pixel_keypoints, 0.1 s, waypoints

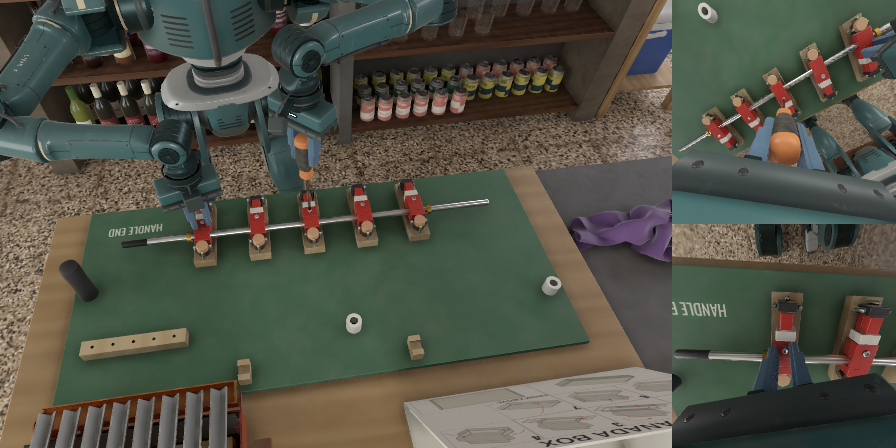R -273 -7 977, 0 62 79, 91 -33 25, 16. L -56 -126 882, 0 62 78, -82 -45 36, 29. Base. Camera 1655, 0 -62 -79

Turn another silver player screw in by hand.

R350433502361498502369490501 L466318503467394499471404507 B500500500
